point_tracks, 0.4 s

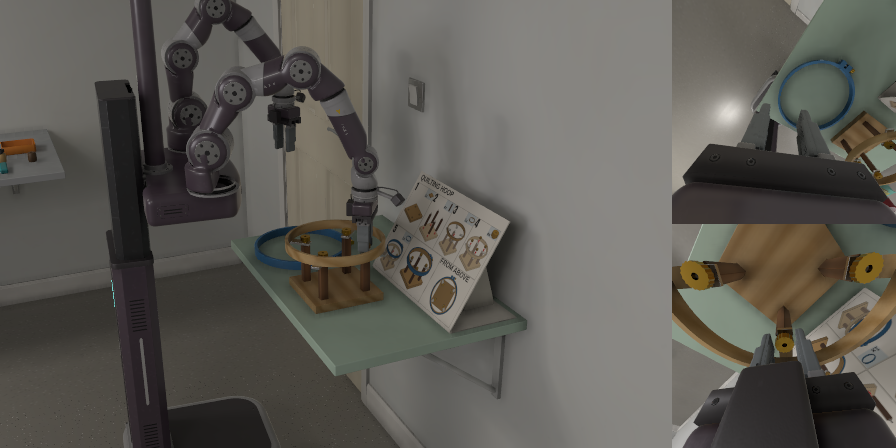R 74 51 2088, 1 93 37, 22 -36 90, 33. L -154 -234 2456, 0 93 36, 73 25 -64, 39. Base. Camera 972, -1 -93 -37
0: (364.2, 198.7, 2.044)
1: (362.1, 246.9, 2.065)
2: (366.1, 238.9, 2.112)
10: (282.8, 105.5, 2.413)
11: (290.6, 146.7, 2.437)
12: (277.0, 143.1, 2.475)
base: (0.000, 0.000, 0.000)

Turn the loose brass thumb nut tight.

0: (364.3, 198.9, 2.045)
1: (361.0, 244.1, 2.083)
2: (367.2, 242.2, 2.094)
10: (282.9, 105.5, 2.413)
11: (290.7, 146.7, 2.437)
12: (277.1, 143.1, 2.475)
